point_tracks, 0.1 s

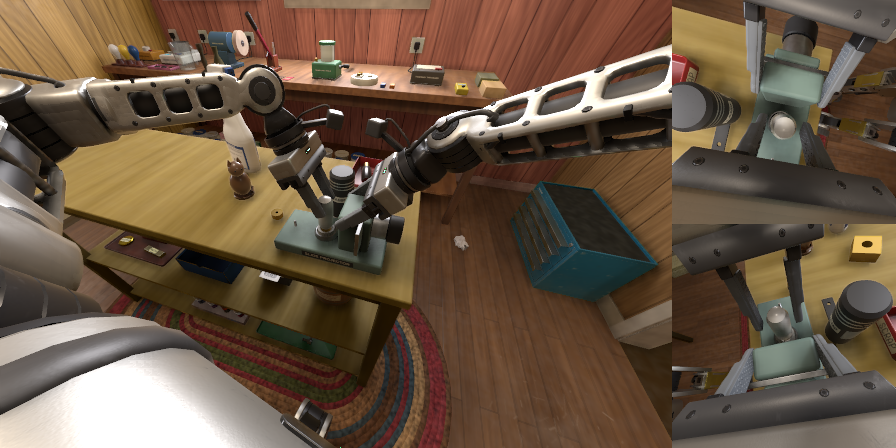R 26 -29 435, -65 37 66, 30 -67 68, 79. L -24 -42 443, 41 73 55, -30 67 -67, 47. Base. Head 27 45. Camera 1297, 0 -71 -71
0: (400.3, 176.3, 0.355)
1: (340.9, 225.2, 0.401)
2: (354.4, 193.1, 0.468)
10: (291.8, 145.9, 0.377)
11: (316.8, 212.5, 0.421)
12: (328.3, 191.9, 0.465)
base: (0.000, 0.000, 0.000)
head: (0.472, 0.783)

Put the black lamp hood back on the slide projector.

0: (400.3, 176.3, 0.355)
1: (341.7, 223.3, 0.405)
2: (353.8, 194.5, 0.465)
10: (291.5, 129.9, 0.359)
11: (315.7, 202.4, 0.403)
12: (328.6, 180.5, 0.451)
head: (0.471, 0.780)
